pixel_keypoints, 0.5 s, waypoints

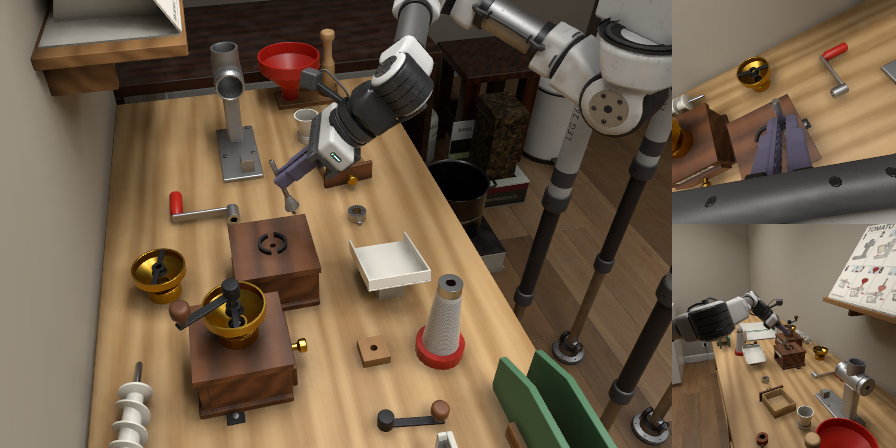R -77 -70 894, -73 51 44, 3 -63 78, 7. Camera 714, 0 -75 -66

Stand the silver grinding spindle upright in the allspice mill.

R512408518440470478439458471
